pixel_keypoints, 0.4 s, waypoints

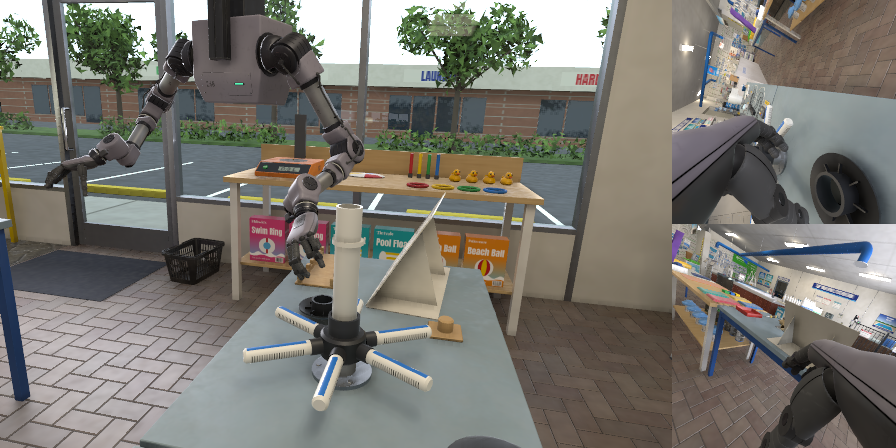R -944 -123 1494, -21 97 -10, -93 -23 -30, 96, tips 15 -12 123, 26 105 124, 5 106 125, -16 106 122, -40 102 103. L -60 111 1071, 43 90 -1, 45 -20 87, 73, tips 14 -2 125, 24 -90 125, 5 -91 125, -11 -40 66, -27 -38 59. Base. Camera 497, 4 -97 -25

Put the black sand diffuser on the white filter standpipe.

R242398500250453500214440500 L458519522486574525467592521t500500500i500500500m500500500r500500499l500500500 B500500500
